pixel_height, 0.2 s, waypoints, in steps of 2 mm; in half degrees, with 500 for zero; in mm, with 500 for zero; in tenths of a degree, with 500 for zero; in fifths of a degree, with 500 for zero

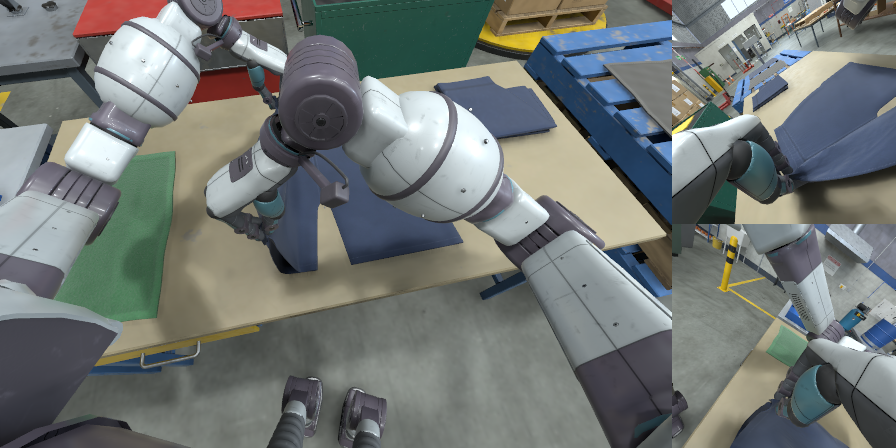R -127 402 205, -1 100 0, -99 -1 -16, 0, tips 20 47 153, 30 62 155, 6 62 153. L -156 488 629, 1 100 -1, -98 1 -19, 1, tips 21 -44 154, 29 -65 156, 6 -65 154. Base. Head 12 62. Camera 1434, 0 88 47, 100 0 0

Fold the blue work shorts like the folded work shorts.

R275216526500505500500t506533485i498477489m501491495 L282096478501498500499t504464484i500525489m501510495 B499500500 E500500
